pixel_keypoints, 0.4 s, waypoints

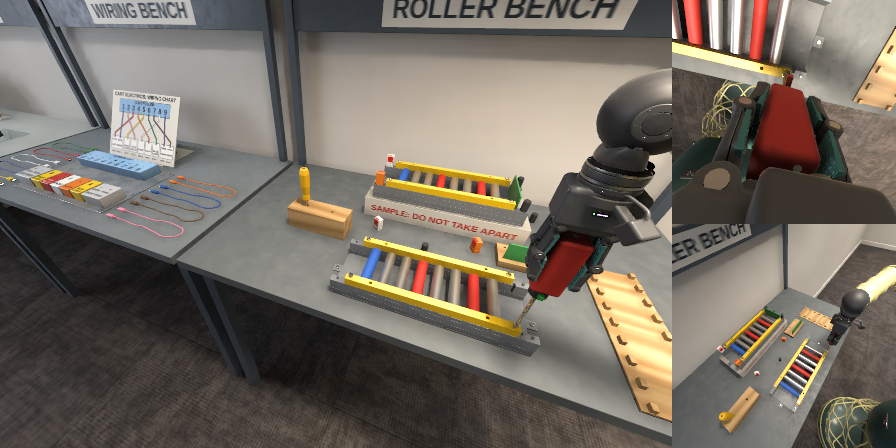R 344 68 430, 1 81 59, 90 24 -35, 42. Base. Camera 541, 0 -80 -61

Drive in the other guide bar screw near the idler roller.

R753472513694560507732575515 B500500500
